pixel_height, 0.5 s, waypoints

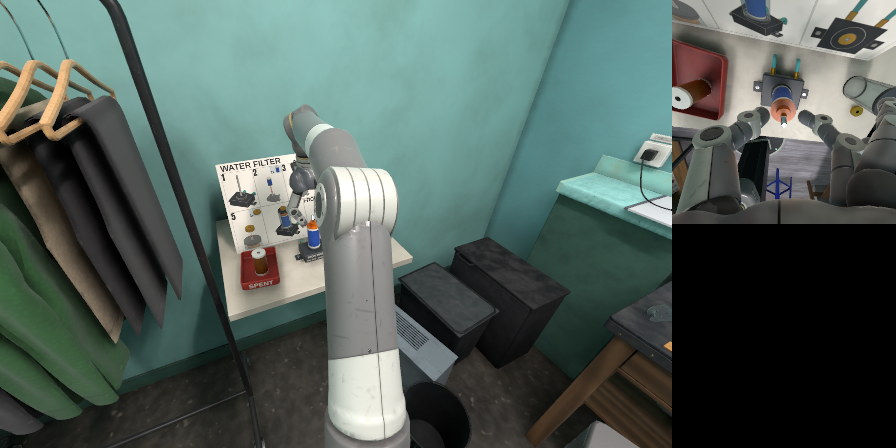R -74 456 727, 3 100 4, 86 -4 51, 38, tips 0 -32 176, 30 120 160, 0 30 178, -30 121 160. Base. Head -41 33. Camera 600, 0 55 83, 100 0 0

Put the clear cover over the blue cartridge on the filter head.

R317188238524507512532t500483500i500504497m500516500r500503498 B500500500 E501500
